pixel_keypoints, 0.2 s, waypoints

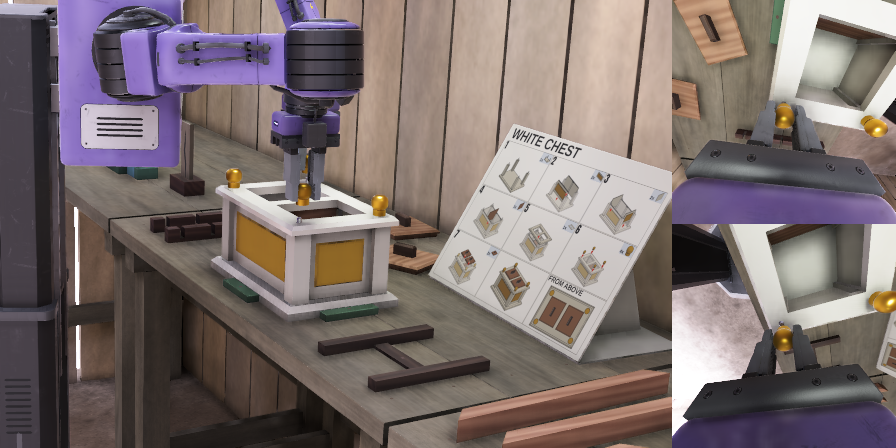R -51 -50 1725, -5 97 25, 92 -6 40, 26. L -49 -111 2008, -5 96 26, -86 9 -50, 26. Base. Camera 1417, 5 -97 -26

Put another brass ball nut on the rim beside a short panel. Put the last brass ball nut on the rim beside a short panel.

R466348502453464503474461502 L474307500463407501481405499 B500500500
